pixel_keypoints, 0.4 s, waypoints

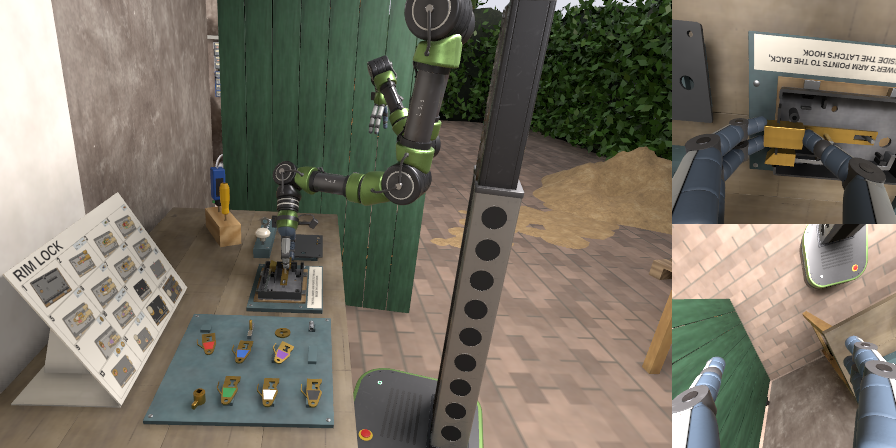R 173 -383 1770, -6 93 37, -40 32 -86, 126, tips 0 -75 146, 12 74 147, -12 74 147. L -140 102 1274, -5 92 38, 2 38 -92, 36, tips 0 27 145, 12 -26 146, -12 -26 146. Base. Camera 616, 6 -93 -37

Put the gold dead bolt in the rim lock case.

R545308500i500500500m500500500 L451498505449562509451551499t500481494i500518494m500517495 B500500500
